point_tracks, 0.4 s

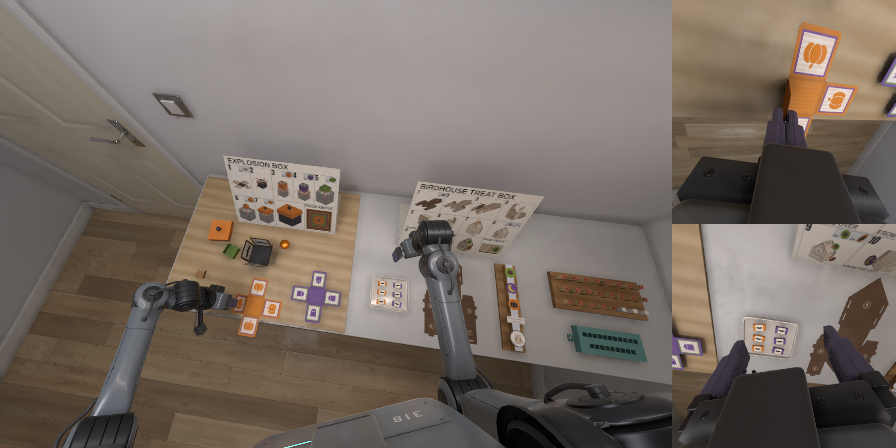R 247 101 806, 0 36 93, 98 -19 7, 94. L -367 279 859, 24 38 89, 96 5 -28, 5. Base. Camera 989, 0 -36 -93
0: (421.3, 243.0, 0.694)
1: (392.8, 256.8, 0.801)
2: (425.7, 250.0, 0.810)
10: (207.4, 298.2, 0.752)
11: (234.4, 302.3, 0.856)
12: (228.4, 301.4, 0.863)
base: (0.000, 0.000, 0.000)

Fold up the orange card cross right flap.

0: (421.4, 243.0, 0.694)
1: (392.9, 256.8, 0.801)
2: (425.7, 250.0, 0.810)
10: (207.2, 298.2, 0.751)
11: (236.3, 302.6, 0.852)
12: (226.3, 301.0, 0.864)
